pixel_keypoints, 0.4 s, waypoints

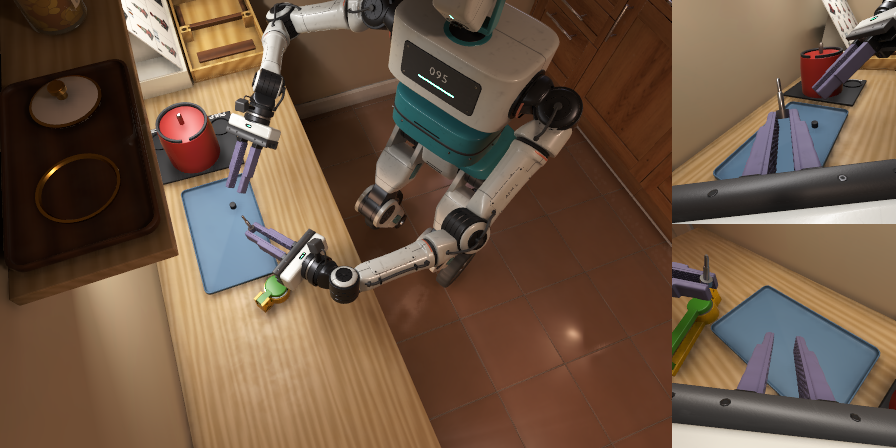R -248 -96 1165, -33 92 20, -82 -39 41, 28. L -188 19 1078, -79 -41 45, 59 -71 38, 16. Base. Camera 1875, 0 -48 -88

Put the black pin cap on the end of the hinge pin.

R413386570405455561390446552 L457545500422507497416515503 B500500500
